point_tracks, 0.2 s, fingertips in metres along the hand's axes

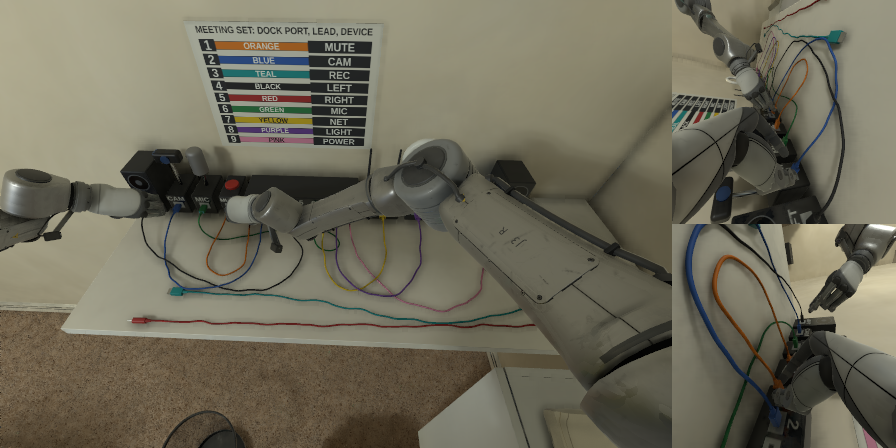R -234 -26 826, -1 -3 100, -100 -5 -1, 3, tips 16 37 134, 17 64 136, 7 48 68, -11 47 60. L -476 -31 777, 3 5 100, -100 -4 3, 11, tips 15 -31 134, 16 -70 136, 7 -47 80, -11 -43 71. Base. Head 0 47. Camera 631, 0 -68 -73
0: (236.6, 213.7, 0.706)
1: (254.4, 213.9, 0.827)
2: (246.2, 213.5, 0.826)
3 thumb: (0.016, 0.037, 0.134)
4 index: (0.017, 0.064, 0.136)
5 middle: (0.007, 0.048, 0.068)
6 ring: (-0.011, 0.047, 0.060)
10: (117.3, 206.0, 0.657)
11: (146.4, 210.9, 0.777)
12: (157.9, 211.3, 0.776)
13 thumb: (0.015, -0.031, 0.134)
14 index: (0.016, -0.070, 0.136)
15 middle: (0.007, -0.047, 0.080)
16 ring: (-0.011, -0.043, 0.071)
base: (0.000, 0.000, 0.000)
head: (-0.001, 0.819)

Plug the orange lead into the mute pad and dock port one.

0: (237.0, 212.2, 0.709)
1: (254.1, 212.6, 0.829)
2: (246.8, 212.2, 0.829)
3 thumb: (0.023, 0.052, 0.129)
4 index: (0.020, 0.048, 0.130)
5 middle: (0.007, 0.049, 0.068)
10: (117.1, 206.1, 0.657)
11: (146.2, 211.0, 0.777)
12: (157.8, 211.4, 0.776)
15 middle: (0.006, -0.047, 0.079)
16 ring: (-0.011, -0.044, 0.070)
head: (-0.002, 0.819)
